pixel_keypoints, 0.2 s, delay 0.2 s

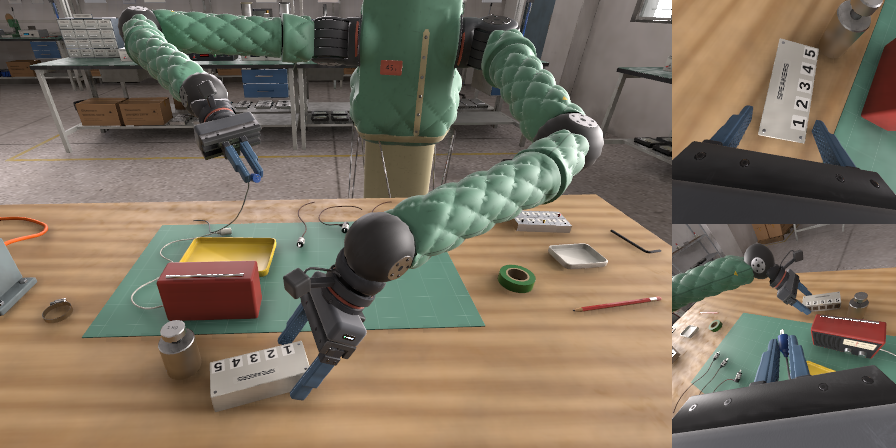R -151 -92 662, 53 77 -35, -83 37 -43, 14. L -60 194 522, -55 79 27, -30 -48 82, 84. Camera 1276, 0 -86 -51

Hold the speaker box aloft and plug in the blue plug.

R387353500421419496410424504 L503612505453681474462734538
